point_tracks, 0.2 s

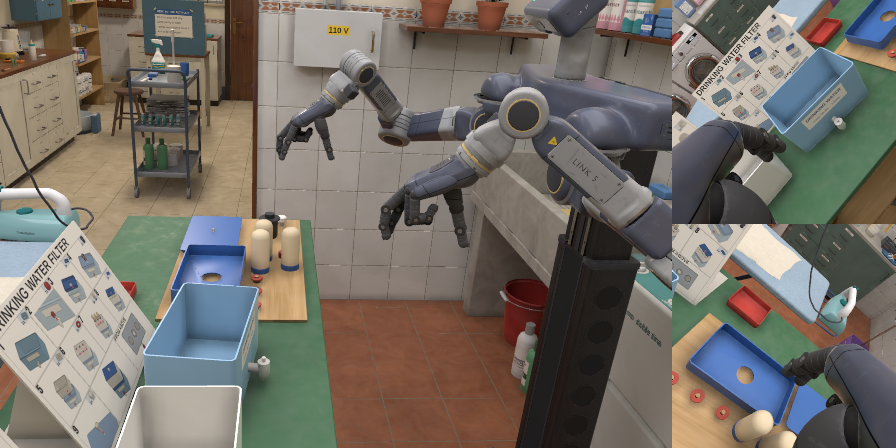R -71 -166 1442, -6 93 37, -99 -1 -13, 96, tips 15 -12 123, 24 105 124, 6 106 125, -10 40 71, -22 38 65. L 139 17 939, -6 93 37, 97 14 -19, 96, tips 15 12 123, 24 -105 124, 6 -106 125, -10 -40 66, -22 -39 60. Base. Camera 740, 6 -93 -37
0: (307.4, 104.0, 1.398)
1: (329.4, 154.6, 1.450)
2: (281.2, 153.5, 1.435)
3: (0.015, -0.012, 0.123)
4: (0.024, 0.105, 0.124)
5: (0.006, 0.106, 0.125)
6: (-0.010, 0.040, 0.071)
7: (-0.022, 0.038, 0.065)
10: (433.4, 159.8, 0.894)
11: (461.7, 239.3, 0.928)
12: (387.5, 228.7, 0.950)
13: (0.015, 0.012, 0.123)
14: (0.024, -0.105, 0.124)
15: (0.006, -0.106, 0.125)
16: (-0.010, -0.040, 0.066)
17: (-0.022, -0.039, 0.060)
base: (0.000, 0.000, 0.000)

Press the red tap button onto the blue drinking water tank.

0: (307.4, 104.0, 1.398)
1: (329.3, 154.6, 1.450)
2: (281.2, 153.4, 1.435)
4: (0.023, 0.106, 0.124)
6: (-0.010, 0.039, 0.069)
7: (-0.022, 0.039, 0.061)
10: (433.4, 159.9, 0.894)
11: (461.7, 239.3, 0.928)
12: (387.5, 228.7, 0.950)
16: (-0.010, -0.041, 0.066)
17: (-0.021, -0.039, 0.059)
